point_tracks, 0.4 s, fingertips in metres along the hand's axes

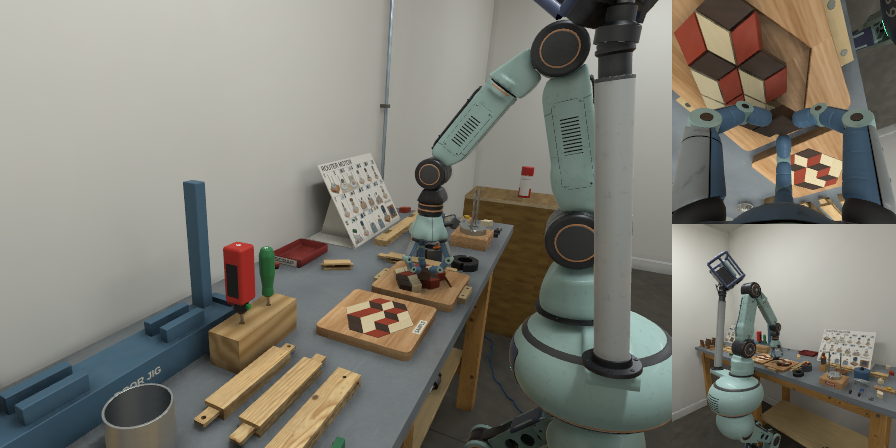R 224 119 1083, -3 96 27, 1 28 -96, 28, tips 0 -23 132, 17 9 132, -20 11 132. Base. Camera 487, 2 -96 -29
0: (427.7, 224.7, 1.051)
1: (421.6, 266.7, 1.106)
2: (425.6, 273.9, 1.061)
3 thumb: (0.000, -0.023, 0.132)
4 index: (0.017, 0.009, 0.132)
5 middle: (-0.020, 0.011, 0.132)
base: (0.000, 0.000, 0.000)

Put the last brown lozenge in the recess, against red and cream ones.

0: (431.4, 227.7, 1.052)
1: (425.4, 269.7, 1.106)
2: (429.5, 276.4, 1.064)
3 thumb: (0.000, -0.022, 0.131)
4 index: (0.016, 0.009, 0.132)
5 middle: (-0.017, 0.009, 0.131)
